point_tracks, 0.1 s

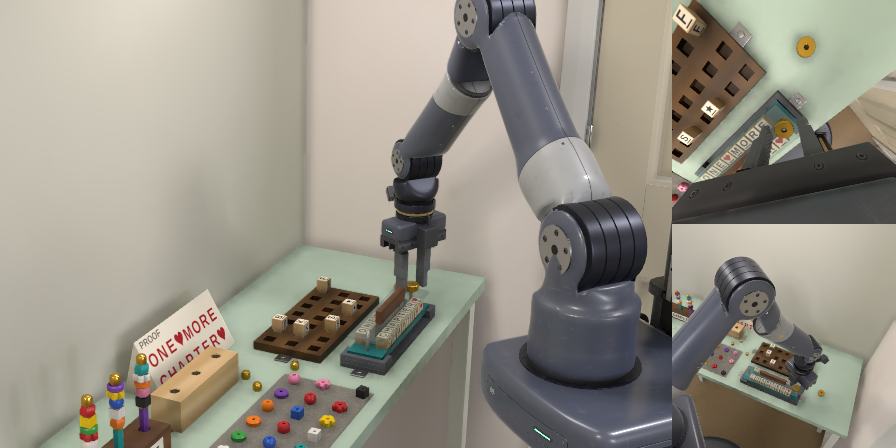R 131 100 1938, -2 94 35, 77 -21 60, 37. Base. Camera 836, 2 -94 -35
0: (413.3, 215.8, 1.897)
1: (398.4, 284.9, 1.921)
2: (422.4, 277.1, 1.955)
base: (0.000, 0.000, 0.000)

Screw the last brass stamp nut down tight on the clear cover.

0: (413.8, 204.2, 1.890)
1: (398.8, 273.7, 1.915)
2: (422.8, 266.0, 1.949)
